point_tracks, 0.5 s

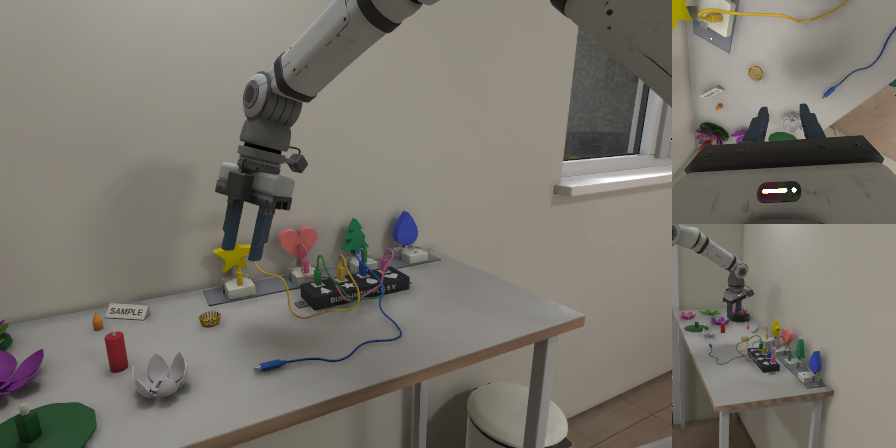R -144 36 631, -23 96 13, 85 26 -46, 44. Camera 339, -2 -97 -25
0: (257.3, 169.8, 0.615)
1: (226.0, 240.6, 0.645)
2: (257.3, 252.8, 0.616)

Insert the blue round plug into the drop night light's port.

0: (314.5, 216.1, 0.577)
1: (255.1, 279.1, 0.587)
2: (277.5, 298.6, 0.539)
